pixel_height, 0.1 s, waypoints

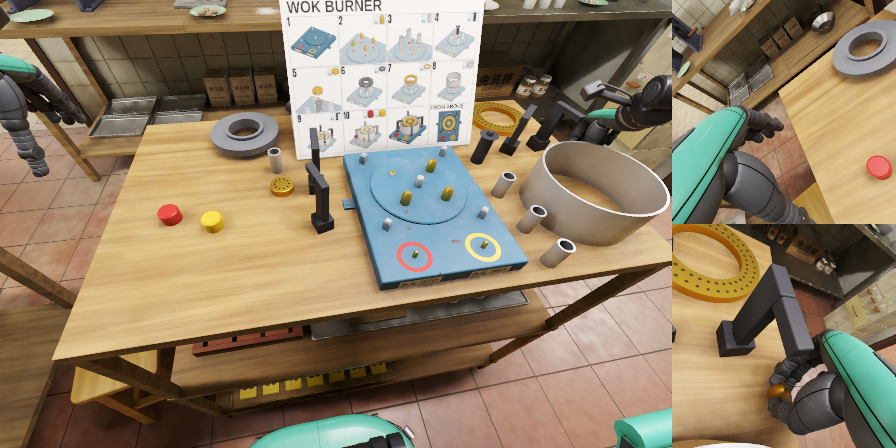R 560 404 543, -1 100 -1, 35 2 94, 9, tips 15 34 124, 24 58 126, 7 58 125, -10 40 63, -21 40 57. L -374 244 337, 0 100 0, 18 0 -98, 96, tips 15 12 123, 21 -106 124, 4 -106 125, -13 -107 122, -28 -104 102. Base. Head -10 42. Camera 423, 2 78 63, 100 -3 0

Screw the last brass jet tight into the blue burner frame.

R573154018501500499491t502520493i497489496m499491496r500500498l500500499 L057138179500502500500 B500499500
